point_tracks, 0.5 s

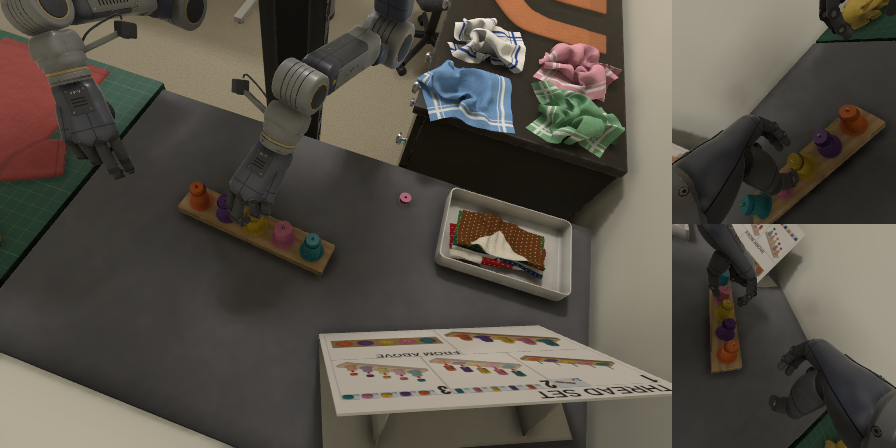R -375 -116 709, -7 52 85, 43 79 -44, 39, tips 15 19 125, 24 74 126, 6 73 126, -10 40 66, -22 39 59. L -152 -34 746, -11 52 85, 56 -68 48, 39, tips 15 -20 125, 24 -74 126, 6 -74 126, -10 -41 66, -22 -39 59. Base. Camera 740, 9 -49 -87
0: (88.9, 103.6, 0.606)
1: (116.4, 144.5, 0.722)
2: (123.0, 168.8, 0.696)
3: (0.015, 0.019, 0.125)
4: (0.024, 0.074, 0.126)
5: (0.006, 0.073, 0.126)
6: (-0.010, 0.040, 0.066)
7: (-0.022, 0.039, 0.059)
10: (247.2, 162.3, 0.644)
11: (262.3, 194.0, 0.761)
12: (241.2, 215.1, 0.732)
13: (0.015, -0.020, 0.125)
14: (0.024, -0.074, 0.126)
15: (0.006, -0.074, 0.126)
16: (-0.010, -0.041, 0.066)
17: (-0.022, -0.039, 0.059)
base: (0.000, 0.000, 0.000)

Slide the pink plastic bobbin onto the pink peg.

0: (89.0, 103.5, 0.606)
1: (116.5, 144.5, 0.722)
2: (123.1, 168.8, 0.696)
3: (0.015, 0.020, 0.125)
4: (0.023, 0.073, 0.126)
5: (0.006, 0.073, 0.125)
7: (-0.021, 0.039, 0.059)
10: (291.3, 149.5, 0.647)
11: (297.2, 181.7, 0.765)
12: (283.4, 205.2, 0.734)
16: (-0.010, -0.041, 0.065)
17: (-0.022, -0.040, 0.059)
